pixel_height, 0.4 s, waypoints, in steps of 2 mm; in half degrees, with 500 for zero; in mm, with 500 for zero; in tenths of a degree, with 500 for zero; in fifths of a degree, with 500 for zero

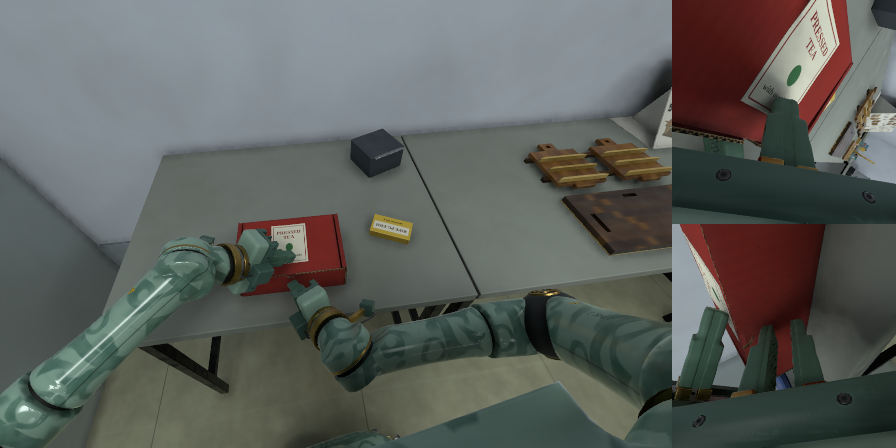R -82 539 265, -51 47 72, 26 88 -39, 14. L -99 497 319, 57 64 52, 48 -77 42, 0. Base. Head -15 51. Camera 1332, 0 77 63, 100 0 0

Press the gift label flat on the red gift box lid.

R312282421501502500501 L279239449497500501500 B500500500 E500500
